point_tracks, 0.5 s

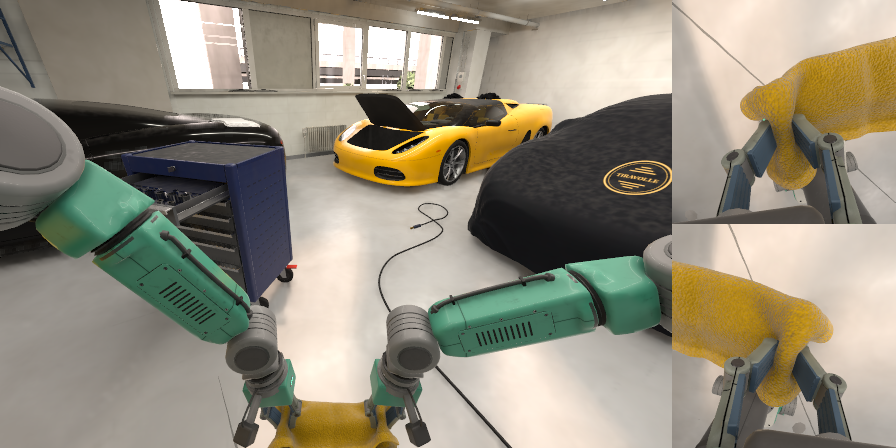R 84 366 508, -14 89 44, 99 12 6, 12. L -95 366 508, 14 89 44, 99 -13 -6, 12. Base. Head 0 26. Camera 1276, 0 -90 -44
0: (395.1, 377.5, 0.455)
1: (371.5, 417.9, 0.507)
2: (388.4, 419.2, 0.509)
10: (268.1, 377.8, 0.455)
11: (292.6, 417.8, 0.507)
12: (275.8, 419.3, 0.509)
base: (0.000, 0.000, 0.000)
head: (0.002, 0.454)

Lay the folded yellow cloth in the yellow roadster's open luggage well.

0: (395.1, 377.6, 0.455)
1: (372.9, 418.0, 0.507)
2: (387.0, 419.1, 0.508)
10: (268.3, 377.8, 0.454)
11: (291.2, 418.3, 0.506)
12: (277.4, 419.4, 0.508)
base: (0.132, -0.010, -0.019)
